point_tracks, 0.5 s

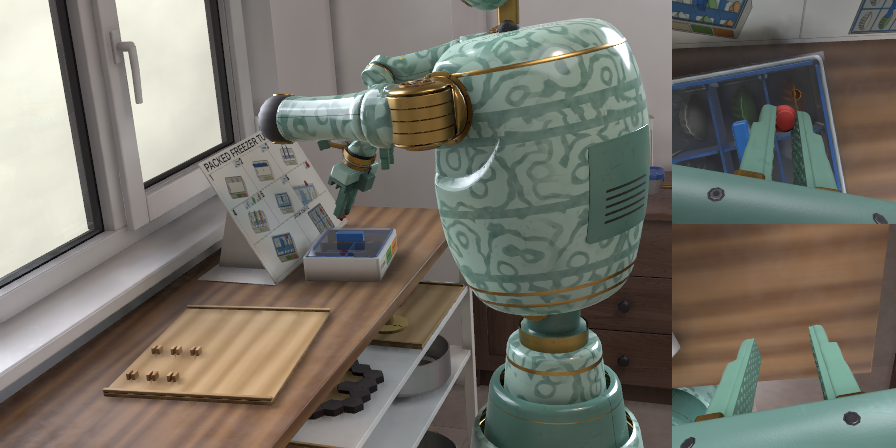R 123 -149 2317, 8 95 31, 25 -32 91, 40. L 14 -31 2123, -25 81 53, 61 -29 74, 14. Base. Camera 740, -9 -95 -31
0: (382.9, 111.3, 2.280)
1: (383.8, 164.0, 2.289)
2: (388.9, 157.4, 2.344)
10: (355.8, 162.8, 2.060)
11: (346.1, 206.9, 2.136)
12: (336.6, 211.2, 2.110)
base: (0.000, 0.000, 0.000)

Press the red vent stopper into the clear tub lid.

0: (382.6, 111.1, 2.279)
1: (383.5, 163.8, 2.289)
2: (388.6, 157.2, 2.344)
10: (357.9, 168.7, 2.076)
11: (346.2, 212.9, 2.148)
12: (340.7, 215.5, 2.133)
